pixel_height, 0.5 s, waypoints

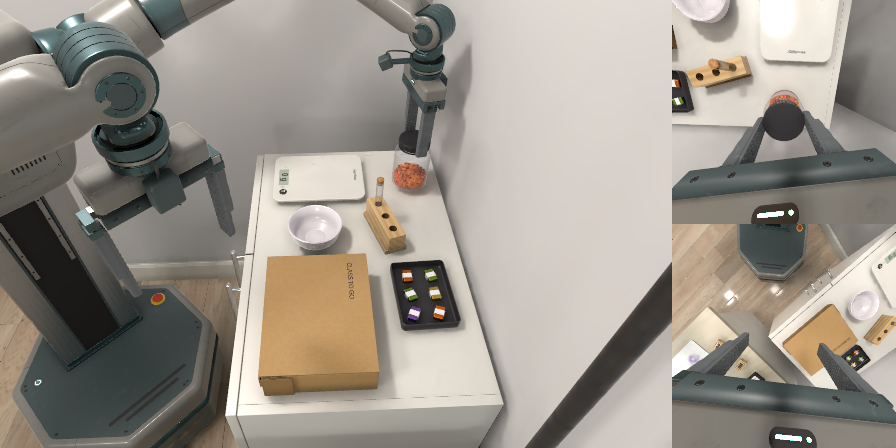R -201 458 396, 0 100 7, 73 -5 68, 128. L 179 632 883, 0 100 0, -22 0 97, 70. Camera 765, 0 71 70, 100 0 0

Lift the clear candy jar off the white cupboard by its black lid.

R218225265543542503500 L410122184500603500490
